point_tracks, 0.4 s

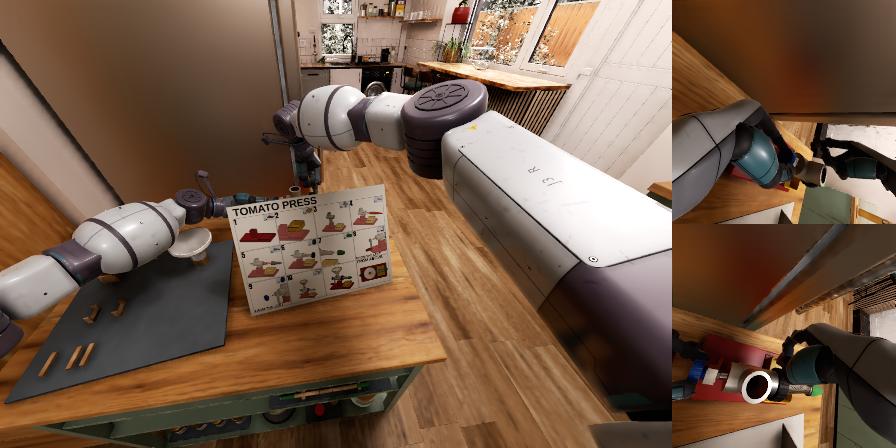R -86 -113 810, 12 97 22, 30 -25 92, 0, tips 44 96 117, 41 136 150, 8 50 80. L -227 -80 807, 100 -4 7, 7 -2 -100, 14, tips 22 -34 153, 23 -82 155, 9 -56 79. Base. Head -10 41. Camera 594, 0 -76 -66
0: (306.3, 157.5, 0.784)
1: (310.2, 192.1, 0.801)
2: (312.4, 191.4, 0.820)
3: (0.044, 0.096, 0.117)
4: (0.041, 0.136, 0.150)
5: (0.008, 0.050, 0.080)
10: (237.7, 202.0, 0.798)
11: (270.9, 200.3, 0.790)
12: (272.9, 201.4, 0.824)
13: (0.022, -0.034, 0.153)
14: (0.023, -0.082, 0.155)
15: (0.009, -0.056, 0.079)
base: (0.000, 0.000, 0.000)
head: (-0.167, 0.714)

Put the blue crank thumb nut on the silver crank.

0: (306.3, 157.5, 0.784)
1: (310.2, 192.1, 0.801)
2: (312.4, 191.4, 0.819)
5: (0.007, 0.050, 0.080)
10: (237.6, 201.9, 0.798)
11: (270.8, 200.2, 0.788)
12: (272.9, 201.4, 0.825)
13: (0.022, -0.031, 0.153)
14: (0.023, -0.085, 0.155)
15: (0.009, -0.056, 0.078)
